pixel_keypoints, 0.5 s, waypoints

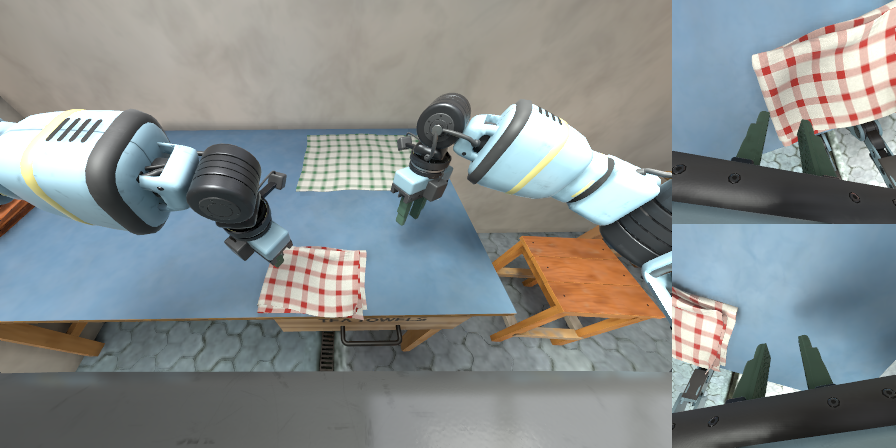R 163 -19 507, -5 70 71, 85 -35 40, 33. L -130 61 444, -1 51 86, 81 51 -30, 33. Base. Head 0 52. Camera 1305, 0 -62 -78

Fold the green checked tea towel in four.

R616414488592493489596471510 L367452595396525551392497575 B500500500 E499499
